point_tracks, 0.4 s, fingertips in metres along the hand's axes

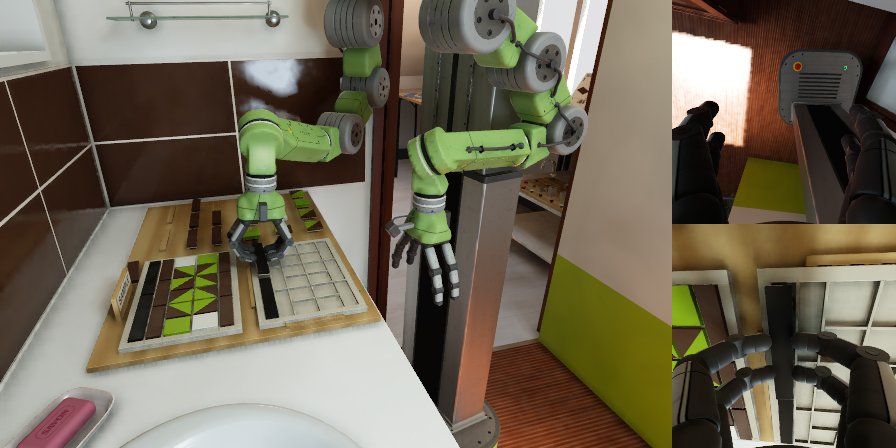R -155 70 879, -6 93 37, 96 -4 26, 17, tips 18 -18 130, 18 14 130, -18 15 130, -18 -17 131. L 174 106 855, 2 91 41, -41 -37 83, 126, tips 18 74 147, 18 -74 147, -18 -74 147, -18 74 147. Base. Camera 456, -2 -91 -41
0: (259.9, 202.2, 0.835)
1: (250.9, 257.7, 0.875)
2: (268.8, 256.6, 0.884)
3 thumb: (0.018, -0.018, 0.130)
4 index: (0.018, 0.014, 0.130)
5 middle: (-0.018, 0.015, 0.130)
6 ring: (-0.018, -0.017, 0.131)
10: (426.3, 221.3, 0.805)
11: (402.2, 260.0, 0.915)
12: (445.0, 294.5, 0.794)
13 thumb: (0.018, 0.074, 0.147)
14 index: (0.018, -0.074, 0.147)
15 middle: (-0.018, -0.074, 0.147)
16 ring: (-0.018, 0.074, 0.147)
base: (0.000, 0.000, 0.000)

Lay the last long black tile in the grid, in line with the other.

0: (262.2, 206.3, 0.841)
1: (256.1, 260.9, 0.882)
2: (266.7, 260.6, 0.888)
3 thumb: (0.018, -0.015, 0.129)
4 index: (0.018, 0.008, 0.127)
5 middle: (-0.018, 0.008, 0.127)
6 ring: (-0.018, -0.007, 0.126)
10: (426.3, 221.3, 0.805)
11: (402.2, 260.0, 0.915)
12: (444.9, 294.5, 0.794)
